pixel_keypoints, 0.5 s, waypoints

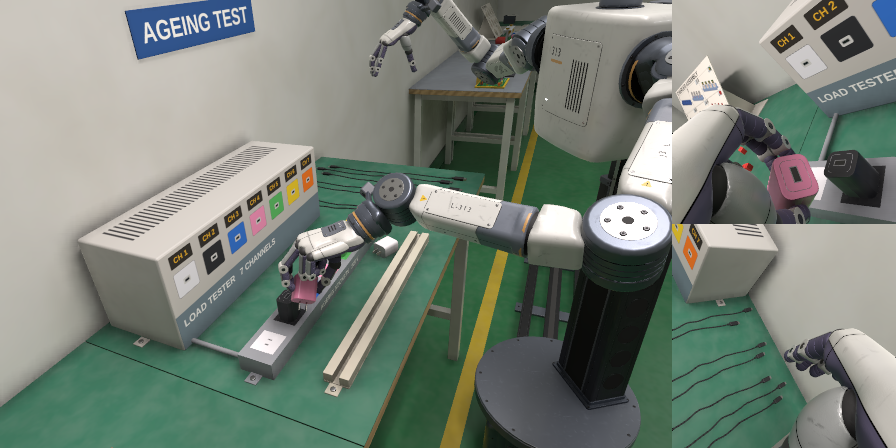R 171 -451 1330, 7 87 49, -99 14 -10, 96, tips 15 -12 123, 21 106 124, 4 106 125, -13 107 122, -28 104 102. L -54 106 803, -30 89 35, 94 20 29, 34, tips 15 -22 124, 24 -71 125, 6 -71 125, -10 -43 55, -22 -41 51. Base. Camera 608, -7 -87 -49

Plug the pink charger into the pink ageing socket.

R557204500 L506471558487537590471541580t503470490i498515496m499513495r500500500l500500500 B500500500
